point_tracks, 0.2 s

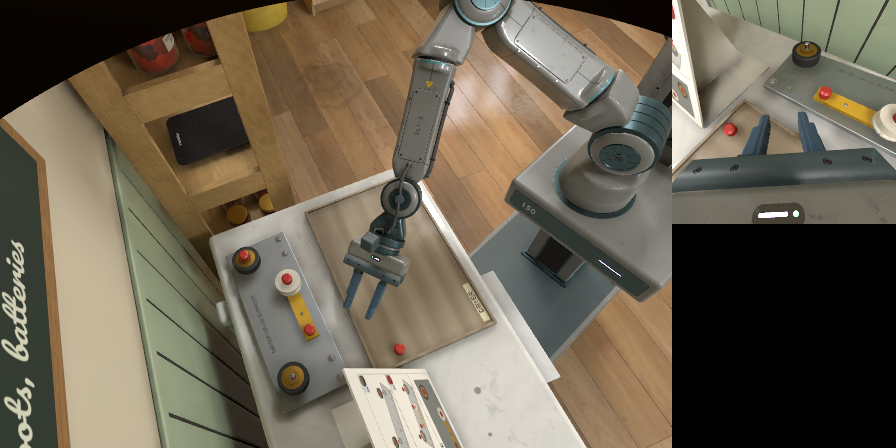R 44 158 883, -33 92 21, -88 -38 29, 35. Base. Camera 919, -8 -50 -86
0: (380.7, 248.7, 0.858)
1: (371.3, 312.5, 0.875)
2: (345.5, 300.0, 0.891)
base: (0.000, 0.000, 0.000)

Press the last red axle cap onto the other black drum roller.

0: (384.9, 252.3, 0.859)
1: (383.8, 317.0, 0.873)
2: (356.0, 308.4, 0.885)
